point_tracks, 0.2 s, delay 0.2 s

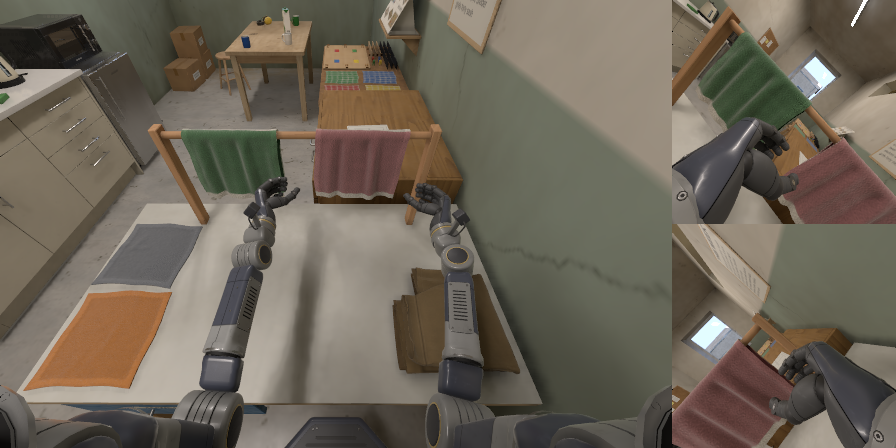R 218 -87 735, -65 -52 55, 76 -51 41, 36, tips 15 21 124, 21 72 125, 4 73 125, -12 73 122, -28 75 110. L -130 -105 737, 67 -52 53, 74 54 -41, 36, tips 15 -21 124, 21 -73 125, 4 -72 125, -13 -73 122, -27 -75 109. Base. Head 0 48. Camera 1571, 0 -67 -74
0: (452.2, 213.3, 0.669)
1: (407.1, 196.3, 0.723)
2: (419.9, 187.0, 0.747)
3: (0.015, 0.021, 0.124)
4: (0.021, 0.072, 0.125)
5: (0.004, 0.073, 0.125)
6: (-0.012, 0.073, 0.122)
7: (-0.028, 0.075, 0.110)
10: (252.0, 206.2, 0.673)
11: (295.0, 190.3, 0.725)
12: (281.6, 180.6, 0.748)
13: (0.015, -0.021, 0.124)
14: (0.021, -0.073, 0.125)
15: (0.004, -0.072, 0.125)
16: (-0.013, -0.073, 0.122)
17: (-0.027, -0.075, 0.109)
base: (0.000, 0.000, 0.000)
head: (0.000, 0.838)

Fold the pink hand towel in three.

0: (453.5, 212.2, 0.677)
1: (409.5, 192.8, 0.726)
2: (422.4, 184.3, 0.750)
3: (0.015, 0.022, 0.124)
6: (-0.012, 0.073, 0.121)
10: (254.3, 206.1, 0.677)
11: (295.9, 187.5, 0.726)
12: (282.1, 179.1, 0.751)
15: (0.004, -0.073, 0.125)
16: (-0.012, -0.073, 0.122)
head: (0.001, 0.838)
